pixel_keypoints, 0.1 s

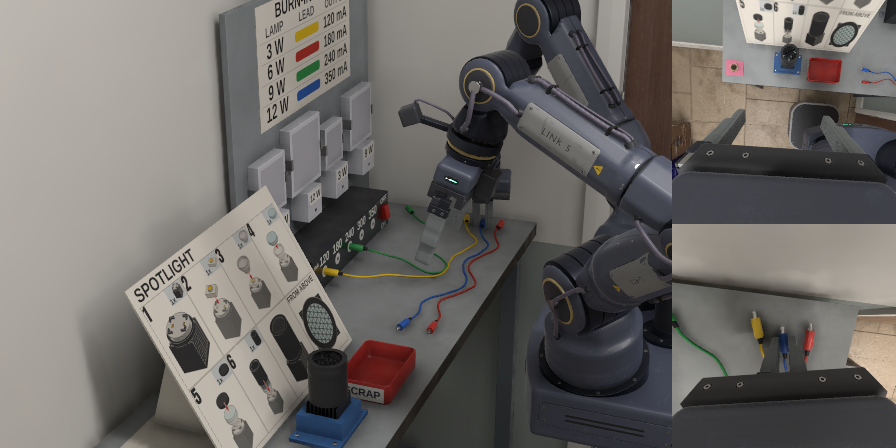R 305 -6 2326, 8 79 61, 98 5 -19, 11. L 135 15 1452, -25 84 49, 40 -37 84, 110. Base. Camera 926, -2 -92 -39

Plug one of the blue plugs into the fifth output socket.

R645416497639486497649487498 L631397500 B500500500
